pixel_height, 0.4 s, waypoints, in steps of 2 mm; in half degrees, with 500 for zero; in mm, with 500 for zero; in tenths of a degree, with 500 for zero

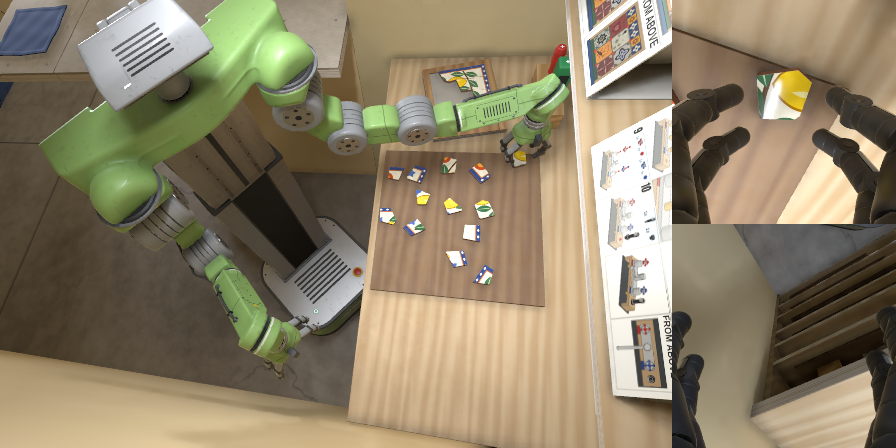R -310 1078 123, 0 100 0, 60 0 80, 126, tips 18 -74 147, 18 74 147, -18 74 147, -18 -74 147. L 344 1114 659, 0 100 0, 99 0 16, 57, tips 18 37 147, 18 -36 147, -18 -35 147, -18 31 147. Base. Camera 2050, -17 91 39, 98 18 0

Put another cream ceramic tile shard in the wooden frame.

R293346486500500500500 L520152465500500500499t500500500i500500500m500500500r500497500 B500500500
